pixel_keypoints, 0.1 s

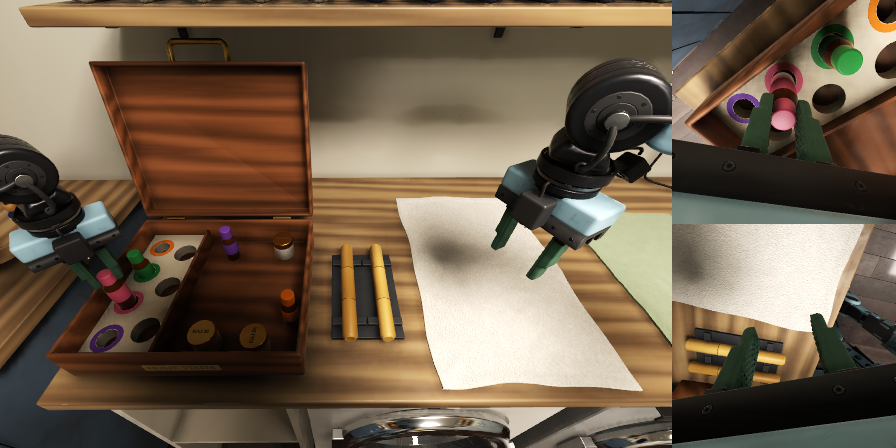R 258 44 405, 0 74 67, 43 60 -67, 50. L -392 88 485, 0 74 67, 75 -44 48, 21. Base. Head 0 42. Camera 501, 0 -74 -67

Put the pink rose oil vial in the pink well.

R724439501 L227501509279574497265583518
